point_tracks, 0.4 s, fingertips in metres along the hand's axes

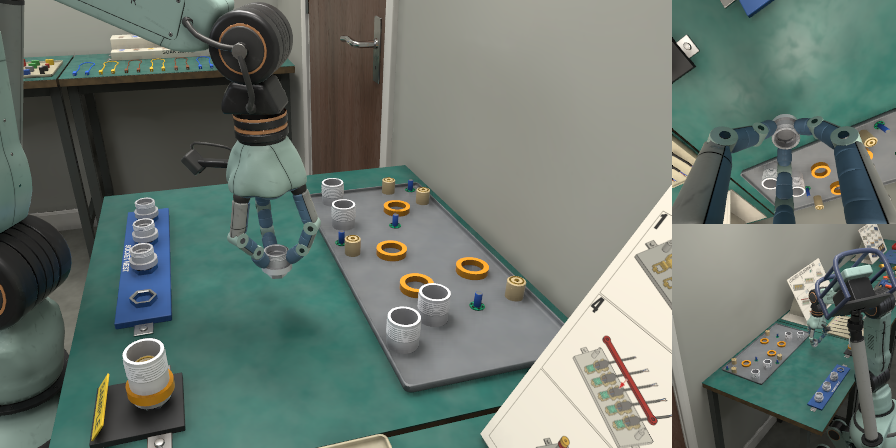R -77 34 689, 3 88 47, 68 -37 64, 25, tips 0 -18 146, 19 11 146, -19 12 146. Base. Camera 444, 0 -89 -46
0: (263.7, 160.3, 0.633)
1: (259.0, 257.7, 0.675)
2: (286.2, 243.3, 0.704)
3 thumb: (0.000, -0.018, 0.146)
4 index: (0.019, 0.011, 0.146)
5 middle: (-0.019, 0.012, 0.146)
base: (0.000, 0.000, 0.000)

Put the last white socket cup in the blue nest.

0: (184.4, 163.5, 0.643)
1: (189.4, 256.7, 0.690)
2: (208.7, 246.7, 0.711)
3 thumb: (0.000, -0.007, 0.140)
4 index: (0.002, 0.002, 0.138)
5 middle: (-0.003, 0.004, 0.138)
